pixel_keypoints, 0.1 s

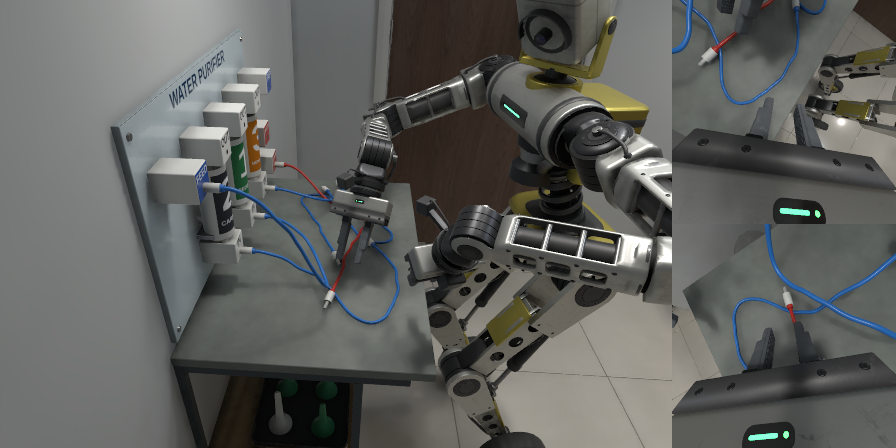R 27 62 891, -25 97 -2, -92 -23 32, 28. L 155 94 800, -17 39 90, 96 -15 25, 30. Base. Camera 616, 1 -83 -55

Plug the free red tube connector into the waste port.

R520468487520561486496554484 L613544500598574500573581500 B500500500
